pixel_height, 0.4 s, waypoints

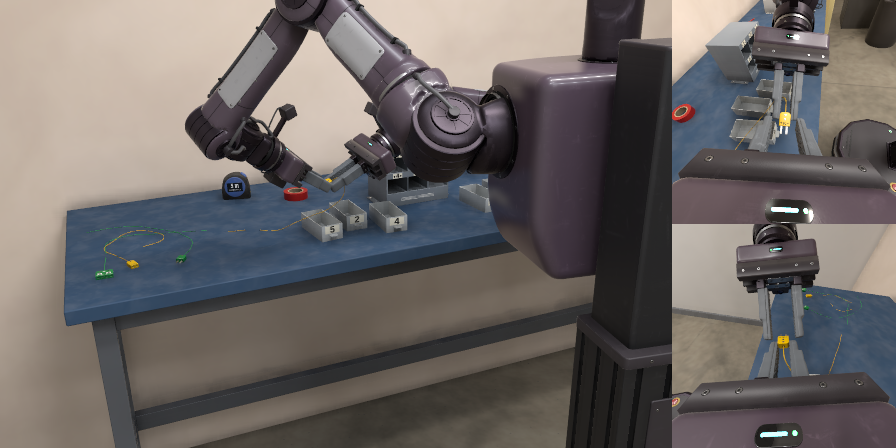R -21 390 1284, -81 46 -36, -48 -17 86, 15. L -47 381 1269, 66 56 49, 49 17 -85, 34. Camera 530, -1 35 94, 100 4 0

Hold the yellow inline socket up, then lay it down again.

R332182141500500500486 L296180156497489499500
